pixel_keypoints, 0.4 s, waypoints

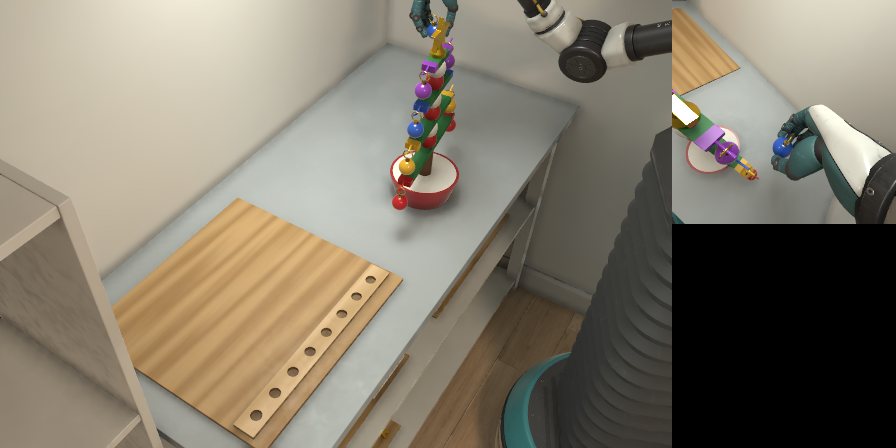R 211 -411 1461, 10 82 56, -95 -10 31, 28, tips 15 26 124, 22 68 125, 4 69 125, -13 64 122, -28 66 109. Base. Camera 1074, 0 -71 -70

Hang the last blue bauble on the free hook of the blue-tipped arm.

R626177535626261532610259525t501509498i500495499m500497499l500500500 B500500500
